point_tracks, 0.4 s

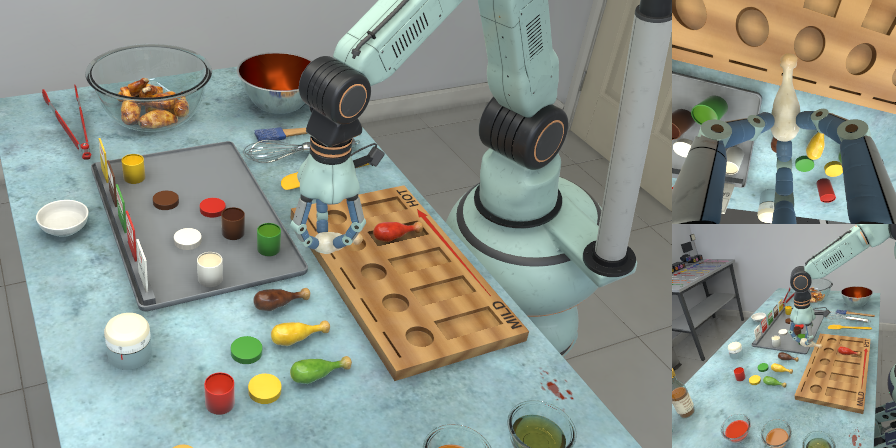R -18 18 1230, -7 79 61, 14 61 -78, 26, tips 0 -20 146, 20 11 145, -17 11 145. Base. Camera 871, 7 -79 -61
0: (328.1, 170.0, 1.157)
1: (321.5, 225.7, 1.248)
2: (325.4, 244.3, 1.212)
3: (0.000, -0.020, 0.146)
4: (0.020, 0.011, 0.145)
5: (-0.017, 0.011, 0.145)
base: (0.000, 0.000, 0.000)

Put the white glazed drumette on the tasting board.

0: (392.2, 181.0, 1.154)
1: (382.7, 239.1, 1.239)
2: (386.0, 251.9, 1.215)
3: (0.000, -0.011, 0.141)
4: (0.013, 0.005, 0.142)
5: (-0.010, 0.003, 0.141)
